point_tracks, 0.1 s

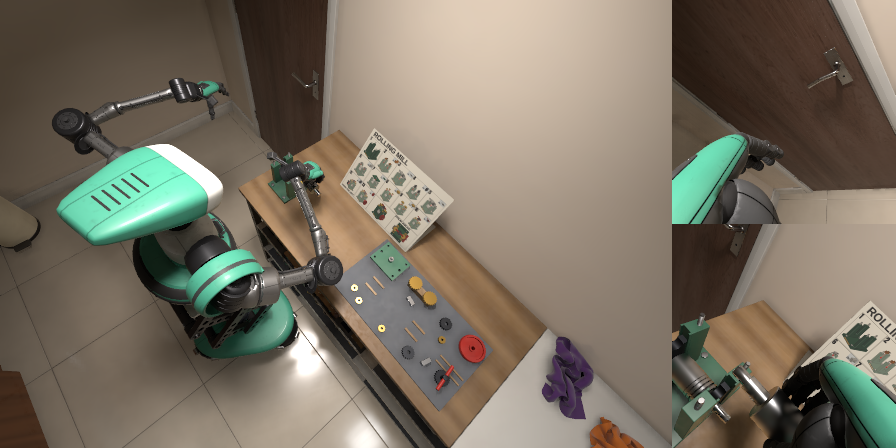R -111 -164 1212, -11 43 90, 57 -71 41, 37, tips 15 22 125, 21 76 125, 4 72 126, -13 69 122, -27 70 109. L -465 -475 1259, -1 28 96, -36 90 -26, 96, tips 15 12 123, 21 -106 124, 4 -106 125, -13 -107 122, -28 -104 102. Base. Camera 1187, 7 -46 -88
0: (306.9, 161.3, 1.104)
1: (301.4, 185.1, 1.200)
2: (310.4, 175.5, 1.223)
3: (0.015, 0.022, 0.125)
4: (0.021, 0.076, 0.125)
5: (0.004, 0.072, 0.126)
6: (-0.013, 0.069, 0.122)
7: (-0.027, 0.070, 0.109)
10: (206.7, 82.6, 1.144)
11: (211.5, 115.5, 1.244)
12: (224.7, 92.3, 1.274)
13: (0.015, 0.012, 0.123)
14: (0.021, -0.106, 0.124)
15: (0.004, -0.106, 0.125)
16: (-0.013, -0.107, 0.122)
17: (-0.028, -0.104, 0.102)
base: (0.000, 0.000, 0.000)

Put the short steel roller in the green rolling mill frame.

0: (298.5, 152.1, 1.116)
1: (295.0, 175.2, 1.215)
2: (301.7, 168.2, 1.232)
3: (0.016, 0.053, 0.114)
4: (0.021, 0.061, 0.122)
5: (0.004, 0.060, 0.122)
6: (-0.012, 0.063, 0.120)
10: (206.3, 82.6, 1.143)
11: (211.2, 115.6, 1.243)
12: (224.5, 92.3, 1.273)
